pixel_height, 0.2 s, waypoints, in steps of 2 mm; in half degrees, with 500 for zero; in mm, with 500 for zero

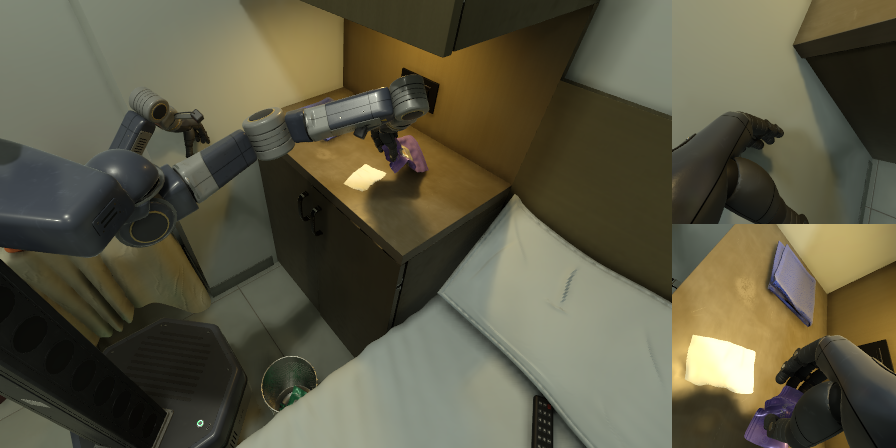R 130 518 763, 25 96 12, -42 0 91, 34, tips 15 22 124, 21 71 126, 4 71 125, -12 72 122, -28 74 109. L -427 619 922, 0 100 0, -14 0 -99, 96, tips 15 12 123, 21 -106 124, 4 -106 125, -13 -107 122, -28 -104 102. Camera 1417, 0 72 70, 100 0 0

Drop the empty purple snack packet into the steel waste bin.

R387154444500500500501t500500500i500500500m500500500r500500500l500500500 L197149399t500500500i500500500m500500500r500500500l500500500
